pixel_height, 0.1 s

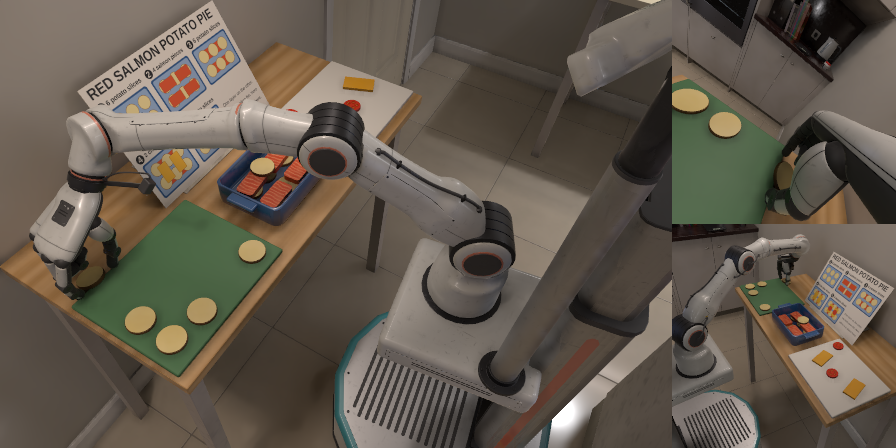R -449 876 572, -1 100 -1, -51 -1 -86, 41, tips 21 22 176, 21 108 178, 9 62 106, -14 57 94, -31 56 84. Base. Camera 909, 2 77 63, 100 -3 0

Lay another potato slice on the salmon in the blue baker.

R090274033500500500497t500502500i500500500m500500501r500500500l500500500 B500500500
